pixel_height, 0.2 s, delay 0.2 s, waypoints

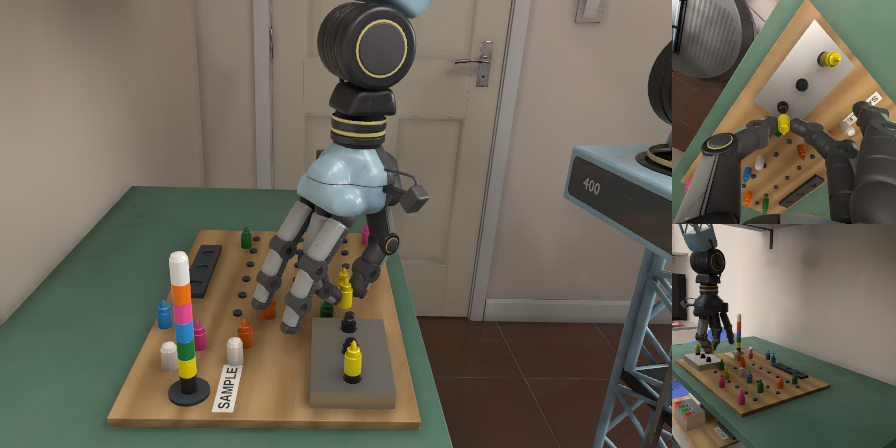R 23 335 611, -3 100 -2, -79 -4 -61, 13, tips 0 -20 176, 30 98 175, 0 17 177, -30 98 176. Camera 425, 1 39 92, 100 -3 0

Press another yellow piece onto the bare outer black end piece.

R349289086499501500487t500508497i500497501m500489496r500499500
